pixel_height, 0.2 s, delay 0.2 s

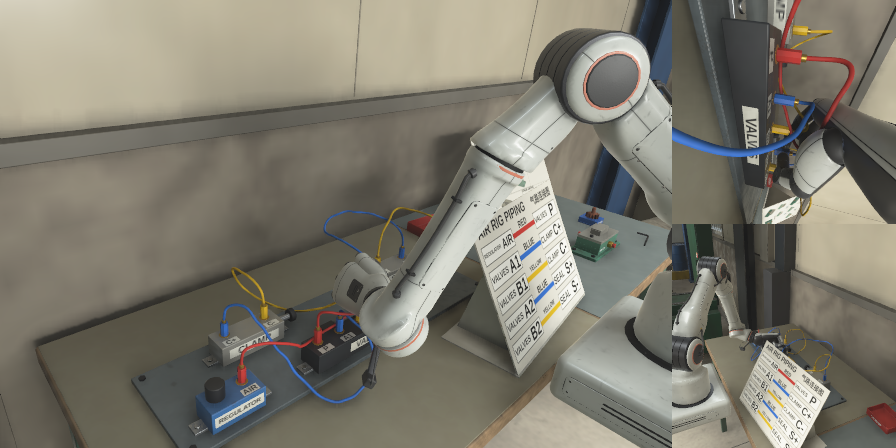R 122 552 843, 49 49 72, -79 -10 60, 0, tips 24 50 154, 27 78 156, 8 57 91, -14 58 83, -30 58 75. Base. Camera 627, 2 42 91, 100 -5 0

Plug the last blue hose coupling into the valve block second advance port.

R379300070500500503501t504521488i504479487m500500500r500500500l500500501 B500500500
